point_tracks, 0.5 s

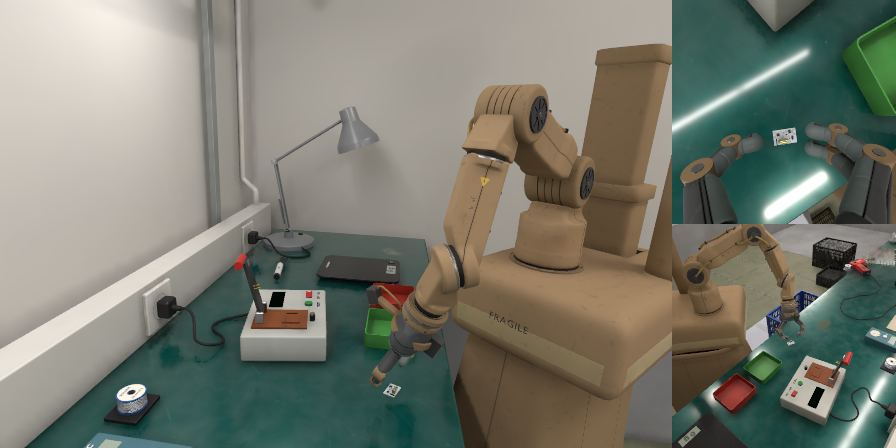R 82 230 647, -30 78 55, 61 -29 74, 37, tips 0 -27 108, 10 25 109, -10 25 109. Camera 422, 3 -97 -25
0: (418.3, 319.6, 0.581)
1: (377.0, 379.2, 0.626)
2: (395.7, 359.1, 0.669)
3: (0.000, -0.027, 0.108)
4: (0.010, 0.025, 0.109)
5: (-0.010, 0.025, 0.109)

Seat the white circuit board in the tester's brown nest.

0: (417.2, 335.9, 0.589)
1: (376.3, 393.8, 0.634)
2: (394.6, 372.8, 0.677)
